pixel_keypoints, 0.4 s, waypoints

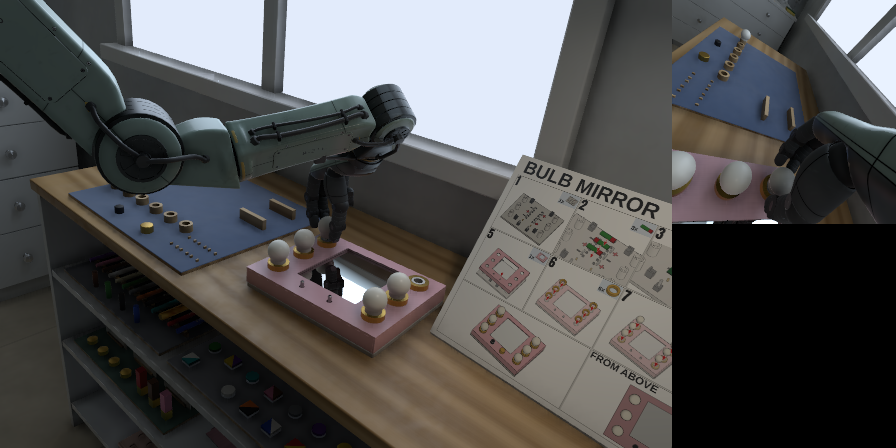R -15 1 986, -8 90 42, -42 -41 81, 40, tips 20 26 149, 31 86 150, 8 86 150, -13 48 79. Base. Camera 498, 9 -90 -43

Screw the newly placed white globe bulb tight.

R497403499504505510479492488t500500500r500500500 B500500500
